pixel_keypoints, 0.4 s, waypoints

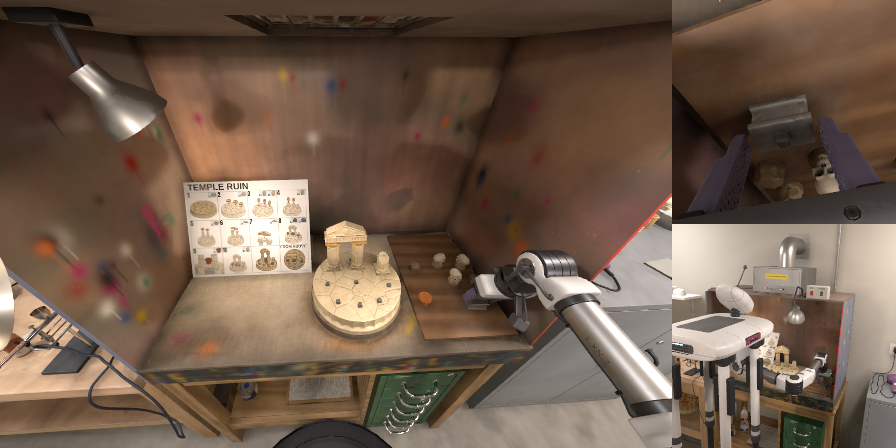R 387 198 603, 1 52 85, -100 -1 2, 57. Base. Head -2 36. Camera 1436, 0 -80 -59

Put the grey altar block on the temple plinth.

R668593514654612512626611512
